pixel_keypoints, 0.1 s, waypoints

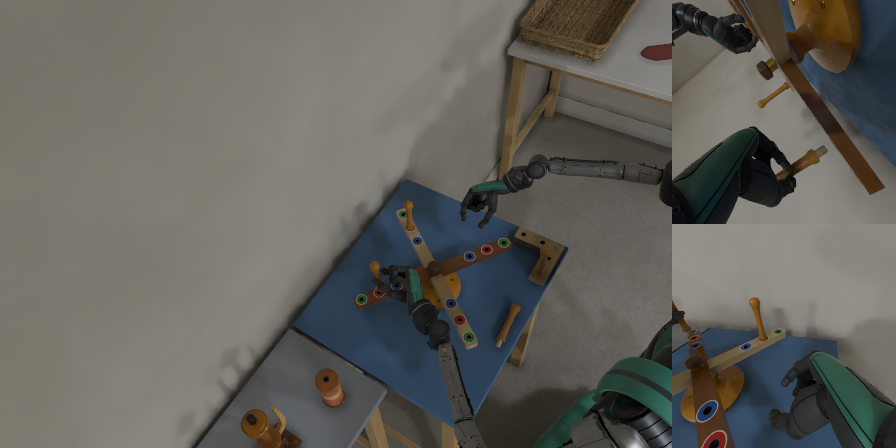R 377 -11 1574, -26 91 33, -80 -40 44, 21, tips 15 22 124, 15 73 126, 6 43 74, -10 40 66, -21 39 59. L 107 132 1425, -89 -24 40, -42 78 -46, 3, tips 16 -34 124, 16 -59 126, 7 -45 63, -10 -42 56, -22 -42 51. Base. Camera 1401, -15 -58 -80

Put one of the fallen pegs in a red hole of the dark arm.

R650432500641496501629489499t500500500i500499500m500500500r500500500l500500500 L587598502541582503543573500t501490497i501510497m500500500r500500500l500500500 B500500500
